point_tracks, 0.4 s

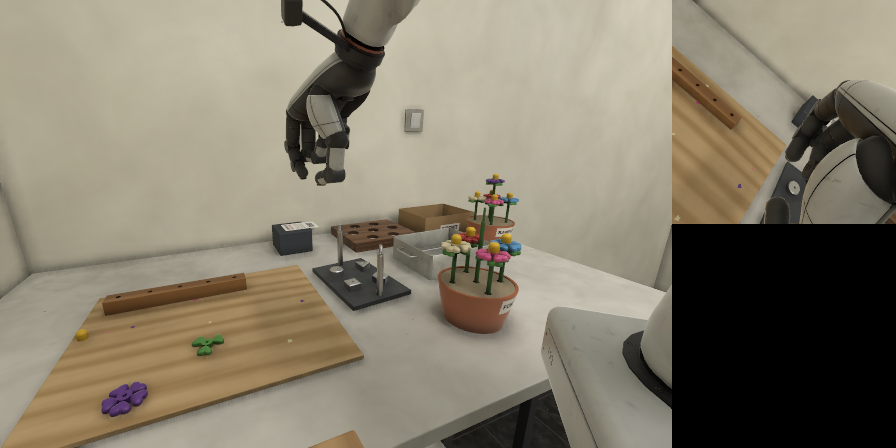R -38 -68 509, -4 95 32, -54 -29 79, 26, tips 23 34 155, 24 100 157, 8 62 106, -14 57 94, -30 55 84. Base. Camera 365, -1 -96 -27
0: (312.8, 104.2, 0.471)
1: (318.6, 184.6, 0.491)
2: (305.4, 179.5, 0.527)
3: (0.023, 0.034, 0.155)
4: (0.024, 0.100, 0.157)
5: (0.008, 0.062, 0.106)
6: (-0.014, 0.057, 0.094)
7: (-0.030, 0.055, 0.084)
base: (0.000, 0.000, 0.000)

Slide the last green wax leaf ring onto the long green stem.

0: (299.2, 119.0, 0.473)
1: (304.1, 198.6, 0.491)
2: (295.9, 192.3, 0.531)
3: (0.024, 0.034, 0.154)
4: (0.024, 0.099, 0.156)
6: (-0.014, 0.058, 0.093)
